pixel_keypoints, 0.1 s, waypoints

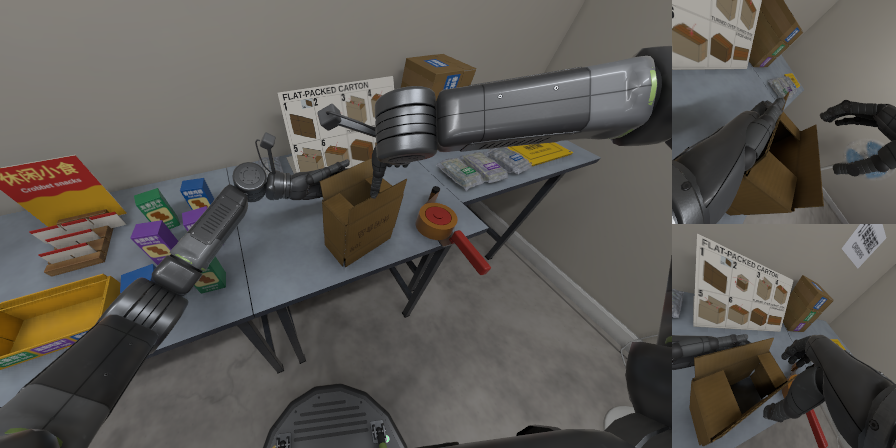R 92 -103 508, -5 50 86, 33 -81 49, 76, tips 15 -1 125, 21 90 126, 4 90 126, -12 91 122, -28 84 109. L 31 -69 565, 87 44 -22, -44 50 -75, 29, tips 56 -104 74, 26 -143 97, 4 -153 102, -18 -145 97, -39 -123 85. Base. Head -6 46. Camera 1373, 0 -66 -75

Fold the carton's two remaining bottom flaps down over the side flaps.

R570361472549452496549408473t500511500i500489500m500488500r500488500l500492500 L470425499508463494517448503t499500500i501499500r500500500l500500500 B500501500 E498500
